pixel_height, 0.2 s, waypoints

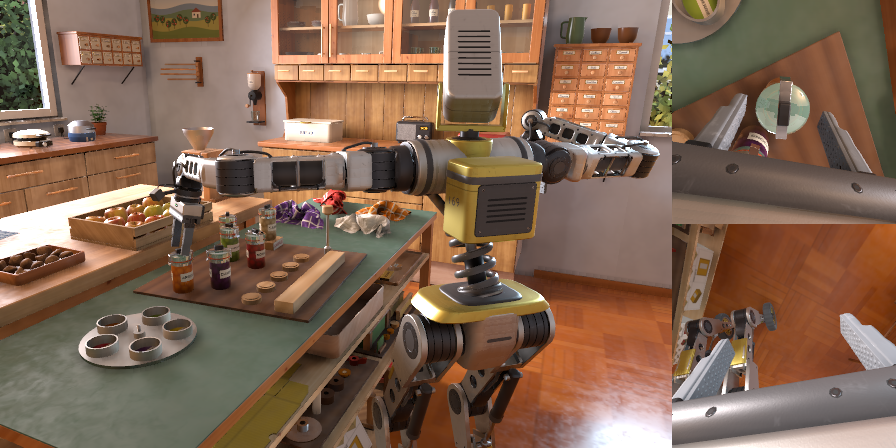R 577 327 1516, 0 100 0, 96 0 28, 110. L -398 424 1254, -18 98 -11, -54 0 84, 74. Base. Camera 555, 0 28 96, 100 -1 0

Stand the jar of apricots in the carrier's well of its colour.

R525189228 L180250116500500500500 B500500500
